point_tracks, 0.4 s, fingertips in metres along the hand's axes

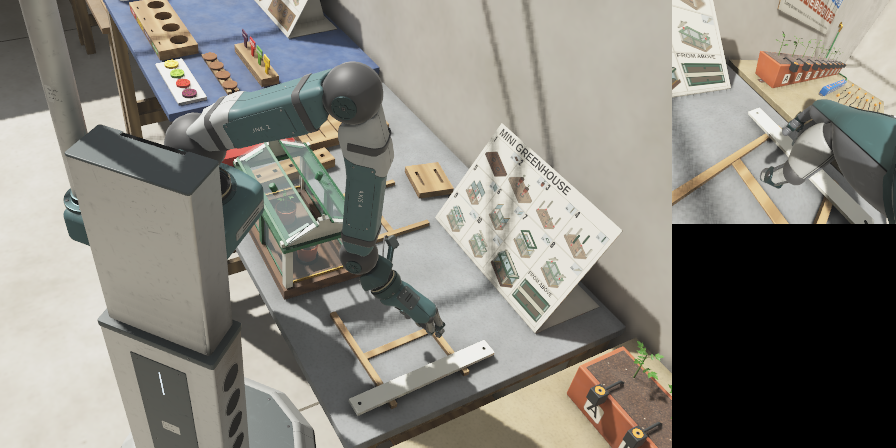R 183 210 1466, 21 55 81, 76 43 -48, 41, tips 15 8 124, 15 85 125, 6 44 75. Base. Camera 1233, 5 -73 -68
0: (415.5, 296.5, 1.369)
1: (410.1, 315.5, 1.481)
2: (434.1, 330.1, 1.451)
3 thumb: (0.015, 0.008, 0.124)
4 index: (0.015, 0.085, 0.125)
5 middle: (0.006, 0.044, 0.075)
base: (0.000, 0.000, 0.000)

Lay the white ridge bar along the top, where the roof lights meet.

0: (414.1, 335.6, 1.333)
1: (415.4, 349.3, 1.446)
2: (435.7, 369.3, 1.411)
5 middle: (0.006, 0.043, 0.075)
